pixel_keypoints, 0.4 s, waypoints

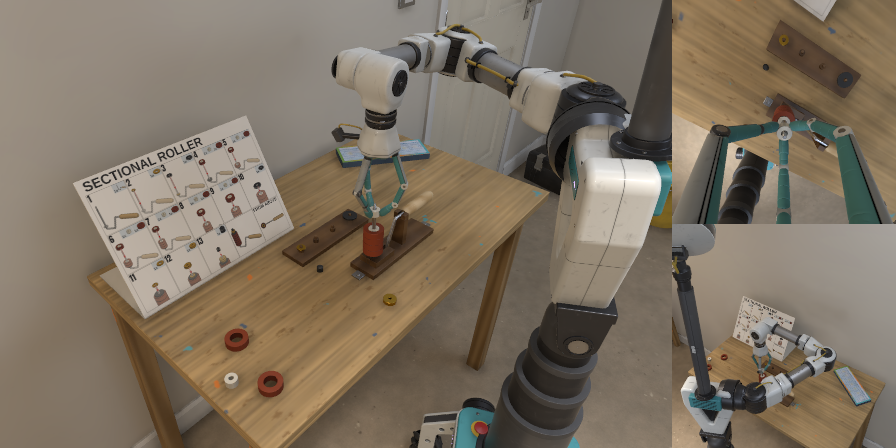R 82 -29 1084, -1 80 60, 67 -44 60, 18, tips 0 -15 198, 13 8 199, -14 7 198. Base. Camera 1555, 1 -80 -59

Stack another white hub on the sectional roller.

R539425517533499520539492512t500514496i477487490m523488490 B500500500
